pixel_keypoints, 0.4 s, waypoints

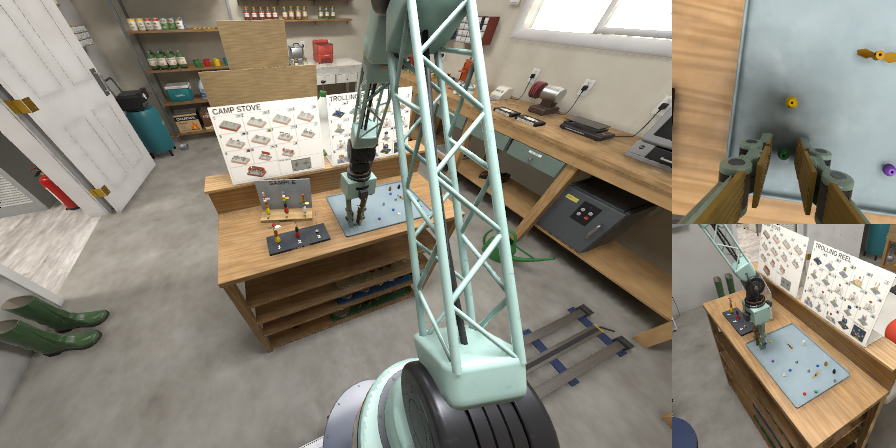R 86 -14 1015, 0 72 70, 94 -24 25, 28. Camera 1582, 0 -71 -70

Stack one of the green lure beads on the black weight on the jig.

R519463499515495502521493497
